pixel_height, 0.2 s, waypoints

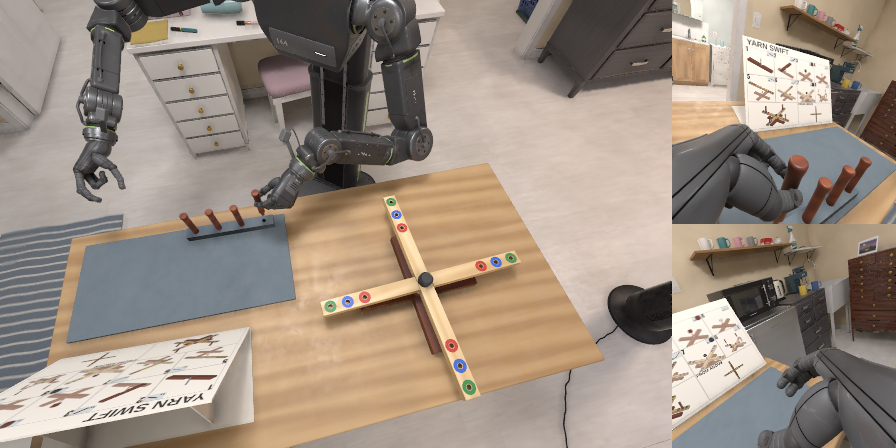R -518 595 412, 51 58 -64, -79 0 -62, 44, tips 12 11 104, 20 68 105, 5 68 105, -8 34 55, -17 33 50. L -180 630 413, -82 58 4, 5 0 100, 5, tips 13 -27 104, 13 -50 105, 6 -38 52, -9 -35 47, -18 -36 43. Base. Camera 767, 1 88 48, 100 -1 0

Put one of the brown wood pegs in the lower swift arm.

R108191171500500500501t500501500i500500500m500500500r500500499l500500500 L268206161500490500495t501487496i502513495m500500500r500500500l500500500 B500500500
